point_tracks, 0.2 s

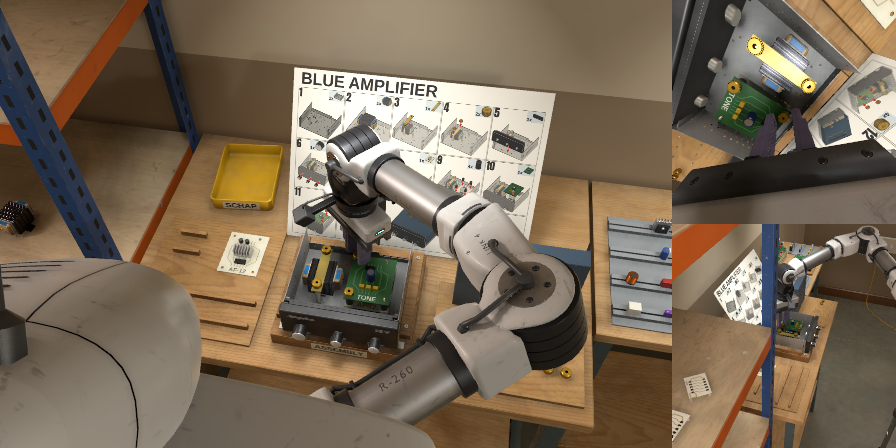R 35 44 1093, 4 63 78, -58 -62 53, 23. Base. Camera 961, -4 -63 -77
0: (355.6, 201.8, 1.000)
1: (364.7, 258.5, 1.082)
2: (349.0, 241.8, 1.105)
base: (0.000, 0.000, 0.000)

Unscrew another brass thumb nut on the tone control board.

0: (355.1, 201.9, 1.000)
1: (358.3, 260.6, 1.080)
2: (355.2, 239.8, 1.107)
